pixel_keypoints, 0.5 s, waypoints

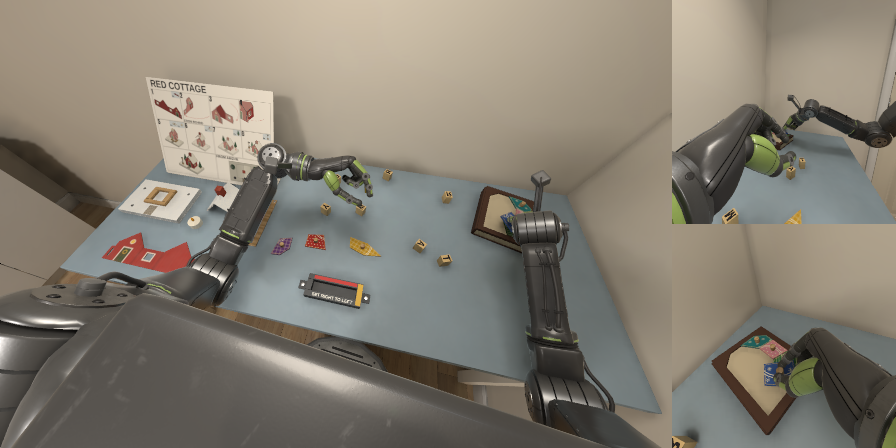R 497 -11 636, 4 -7 100, 100 7 -3, 1, tips 15 35 124, 16 57 125, 7 45 63, -10 43 57, -22 42 51. L 62 -62 520, 66 74 11, -74 62 27, 7, tips 16 -30 124, 16 -61 124, 6 -44 74, -10 -40 65, -22 -39 59. Base. Camera 607, 0 -56 -83

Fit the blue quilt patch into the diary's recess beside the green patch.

R681464595663470570667473565t501507498i501492498m500500500r500500499l500500500 L517434518518508567531508553t499502501i499495501m500500500r500500500l500500501 B500500500
